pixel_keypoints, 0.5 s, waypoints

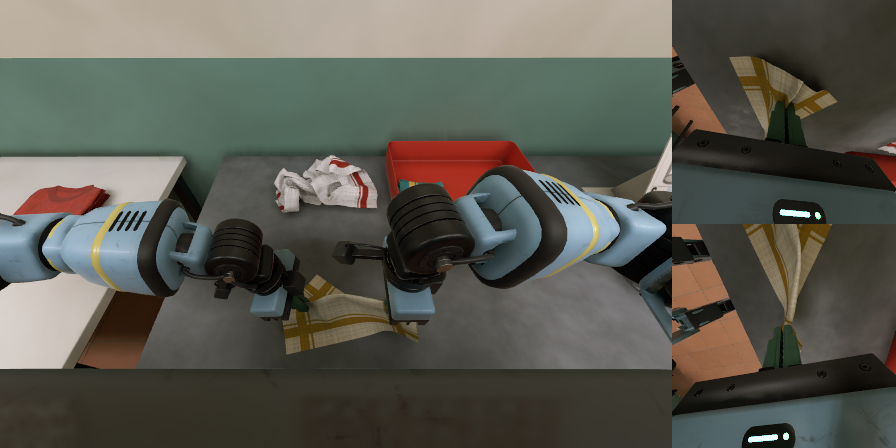R 92 133 429, 0 62 79, 0 -79 62, 1. L -67 161 519, 36 59 72, 9 -79 60, 2. Base. Head 0 52. Camera 563, 0 -62 -79

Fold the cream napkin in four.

R570567500555626504554611496 L423581399458615422456628427
